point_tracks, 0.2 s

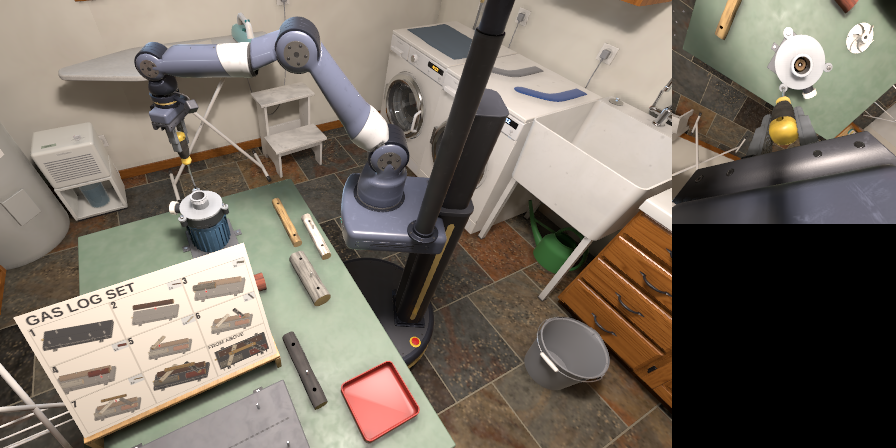R -432 -224 993, -5 68 73, -20 71 -68, 31. Base. Camera 1724, 5 -68 -74
0: (167.0, 102.3, 0.905)
1: (184.1, 137.4, 1.010)
2: (175.1, 147.6, 0.976)
base: (0.000, 0.000, 0.000)

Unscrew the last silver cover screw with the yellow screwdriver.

0: (166.8, 103.2, 0.906)
1: (179.6, 138.8, 1.007)
2: (180.2, 147.2, 0.981)
